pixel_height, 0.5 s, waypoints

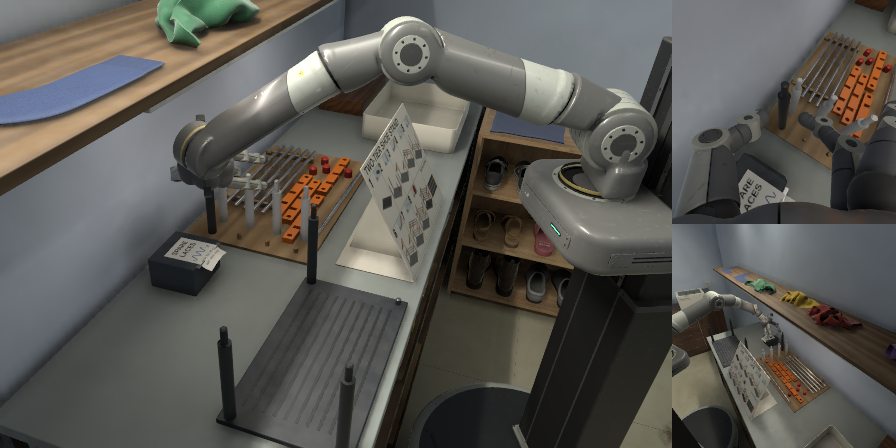R -258 625 1142, -16 61 77, 98 0 20, 39, tips 0 -32 176, 30 125 157, 0 30 178, -30 124 157. Base. Camera 820, 3 54 84, 100 -5 0

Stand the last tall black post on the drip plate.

R208180159500500500499t500500500i500499501m500500500r500499500 B500500500
